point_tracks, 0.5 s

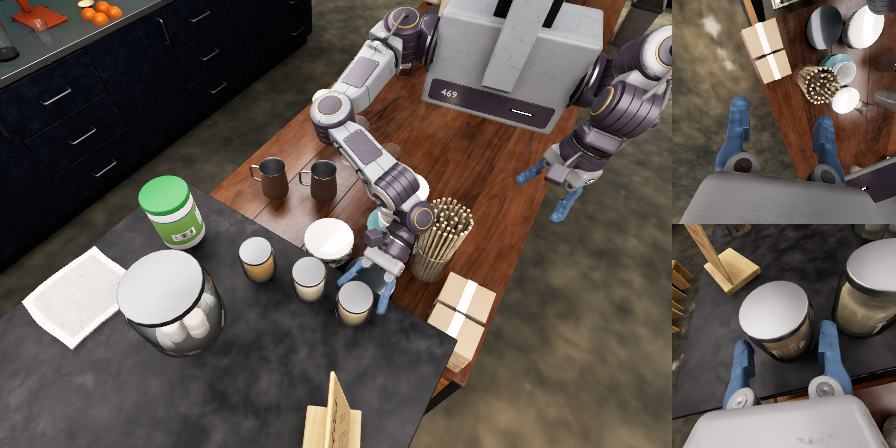R 48 132 707, -55 83 -4, -79 -51 33, 72. L 349 -48 646, -21 59 78, -42 -77 47, 72. Base. Camera 1932, 3 -58 -81
0: (395.9, 240.2, 0.711)
1: (381.4, 308.3, 0.692)
2: (341.2, 280.1, 0.722)
10: (591.7, 141.8, 0.552)
11: (522.2, 175.7, 0.668)
12: (558.7, 215.7, 0.624)
base: (0.000, 0.000, 0.000)

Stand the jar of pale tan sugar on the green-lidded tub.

0: (391.9, 245.6, 0.710)
1: (377.7, 314.0, 0.690)
2: (337.4, 285.8, 0.721)
